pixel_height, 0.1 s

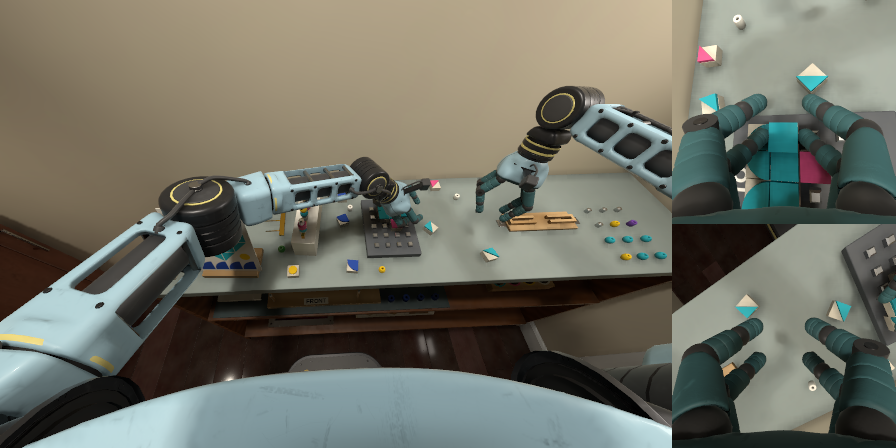R 368 433 333, -12 97 -22, -88 0 48, 36, tips 19 -26 131, 19 26 131, -19 26 131, -19 -26 131. L 207 510 385, 64 75 18, 3 21 -98, 30, tips 19 23 131, 19 -23 131, -19 -22 130, -19 22 130. Base. Head -3 56. Camera 572, 0 83 55, 100 0 0

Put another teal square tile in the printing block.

R492207139500500500501t500500500i500500500m500499500r500500500 L410209063500500500507t500503500i500496500m500499500r500501500 B500500500
